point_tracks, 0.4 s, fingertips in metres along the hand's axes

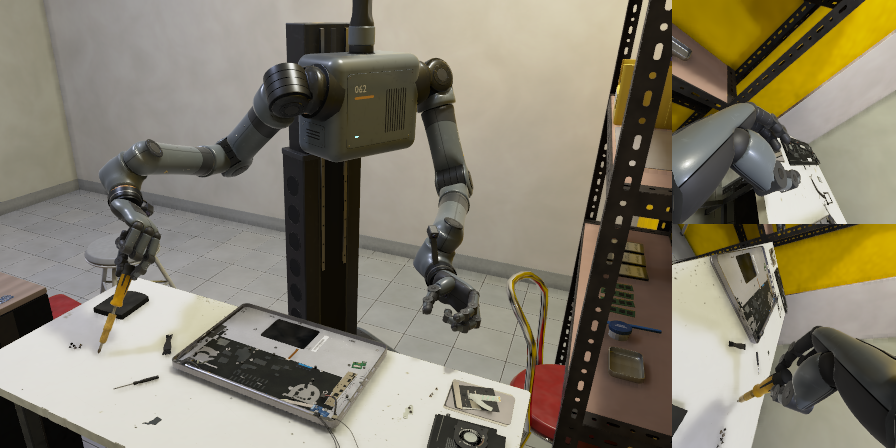R -394 87 972, -24 92 -31, 86 5 -51, 6, tips 18 31 123, 25 62 124, 6 45 63, -14 43 56. L 193 162 925, -56 35 -75, -83 -29 47, 40, tips 16 -18 123, 26 -75 124, 6 -75 124, -13 -40 67. Camera 582, 1 -92 -38
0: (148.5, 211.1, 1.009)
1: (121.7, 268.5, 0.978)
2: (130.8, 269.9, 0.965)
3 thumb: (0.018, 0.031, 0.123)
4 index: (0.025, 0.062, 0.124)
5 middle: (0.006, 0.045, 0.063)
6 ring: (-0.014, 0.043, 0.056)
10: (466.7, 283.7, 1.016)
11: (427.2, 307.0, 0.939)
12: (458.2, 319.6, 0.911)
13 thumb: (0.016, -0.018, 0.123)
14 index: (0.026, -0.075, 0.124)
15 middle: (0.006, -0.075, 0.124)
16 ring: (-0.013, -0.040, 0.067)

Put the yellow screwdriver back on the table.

0: (152.7, 214.9, 1.020)
1: (128.4, 272.4, 0.992)
2: (135.1, 273.5, 0.982)
3 thumb: (0.020, 0.047, 0.118)
4 index: (0.024, 0.049, 0.120)
10: (466.7, 283.7, 1.016)
11: (427.1, 307.0, 0.939)
12: (458.3, 319.6, 0.911)
15 middle: (0.006, -0.074, 0.124)
16 ring: (-0.013, -0.041, 0.066)
